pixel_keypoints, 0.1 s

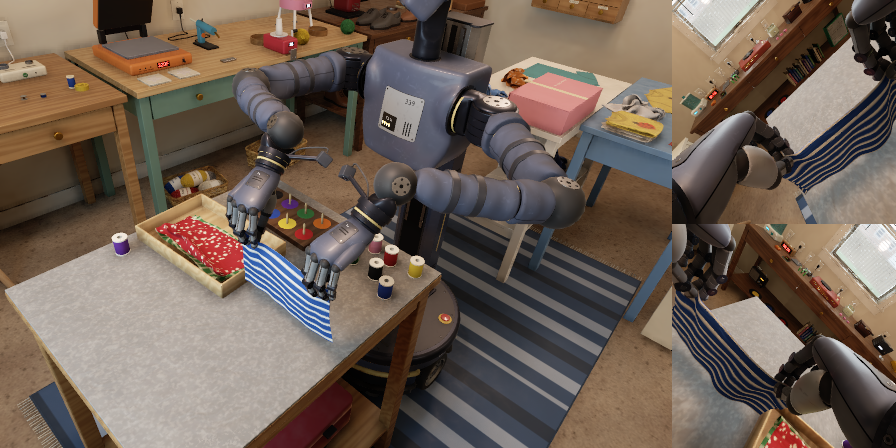R -158 29 937, -14 87 48, -44 38 -81, 0, tips 15 43 122, 20 57 126, 4 56 125, -12 50 122, -27 52 110. L -28 108 843, -19 84 51, 78 -19 59, 0, tips 16 -45 122, 21 -58 125, 4 -56 124, -13 -52 122, -27 -53 109. Base. Camera 1525, 7 -80 -59

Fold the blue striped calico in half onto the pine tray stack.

R423423498422504498416510498t502516493i500486494m501496498r500500500l500500500 L496489498489572499480576499t502486494i499512496m500505498r500500500l500499500 B500500500
